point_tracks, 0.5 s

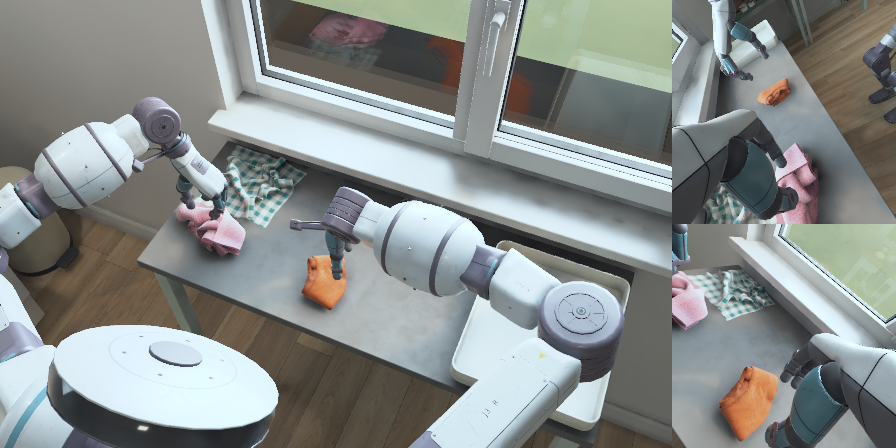R 8 73 1437, -4 75 66, 12 -65 75, 66, tips 21 15 154, 30 101 155, 6 101 155. L -310 -38 1529, -19 53 83, -94 -35 1, 19, tips 21 -31 153, 23 -86 154, 9 -54 93. Base. Camera 1315, -4 -60 -80
0: (341.0, 214.7, 1.358)
1: (336.5, 270.3, 1.405)
2: (340.9, 243.1, 1.469)
3: (0.021, 0.015, 0.154)
4: (0.030, 0.101, 0.155)
5: (0.006, 0.101, 0.155)
10: (202.6, 176.0, 1.430)
11: (193.5, 203.5, 1.529)
12: (209.2, 209.5, 1.529)
13: (0.021, -0.031, 0.153)
14: (0.023, -0.086, 0.154)
15: (0.009, -0.054, 0.093)
base: (0.000, 0.000, 0.000)

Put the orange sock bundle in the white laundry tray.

0: (342.3, 221.8, 1.343)
1: (340.3, 276.6, 1.396)
2: (345.3, 247.3, 1.457)
3: (0.022, 0.014, 0.154)
10: (202.7, 175.9, 1.431)
11: (193.6, 203.5, 1.530)
12: (209.3, 209.4, 1.530)
13: (0.022, -0.030, 0.153)
14: (0.023, -0.086, 0.155)
15: (0.008, -0.054, 0.093)
